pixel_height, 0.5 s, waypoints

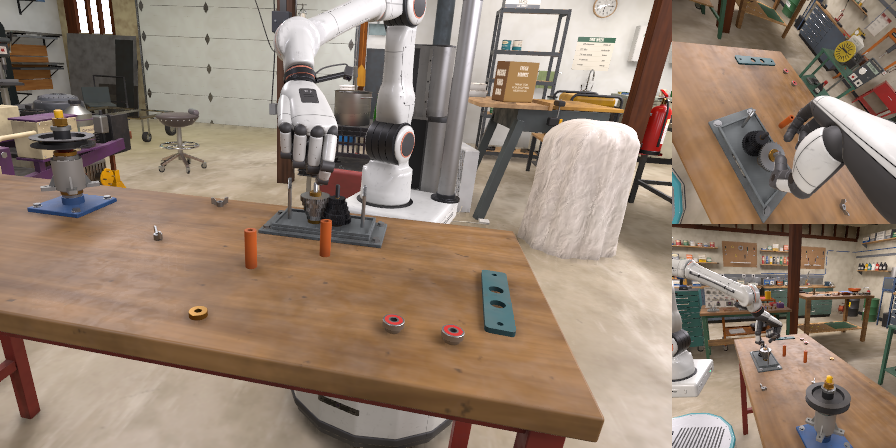R -31 229 852, -2 100 4, 28 5 -96, 16, tips 25 40 155, 24 94 157, 9 62 96, -14 59 85, -31 57 76. Base. Camera 334, 2 35 94, 100 -5 0

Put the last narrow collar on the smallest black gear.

R291180127498521500501t500500500i500500500m499499509r499500507l501498505 B500500500
